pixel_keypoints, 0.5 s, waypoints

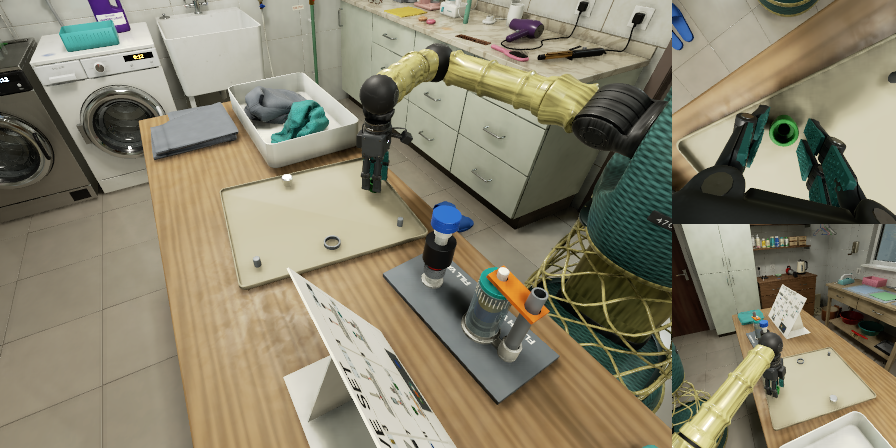R 105 -122 977, 3 74 67, -38 63 -68, 48. Camera 612, -3 -74 -67

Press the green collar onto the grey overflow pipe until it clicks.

R540374503539428489536437517
